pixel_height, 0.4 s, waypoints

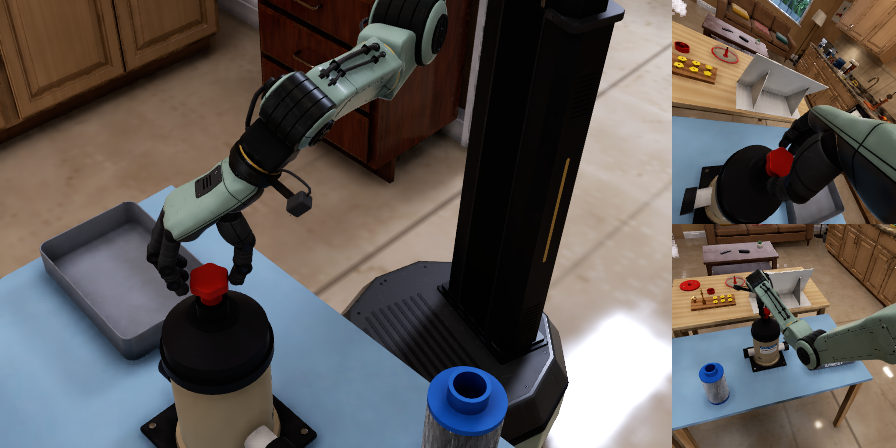R -156 807 784, 0 100 -1, -99 0 -15, 50, tips 19 21 149, 27 91 150, 5 91 150, -16 91 146. Camera 1155, 1 67 74, 100 -1 0

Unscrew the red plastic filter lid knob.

R208277348501563500496t500503500i500495499m500497500r500496500
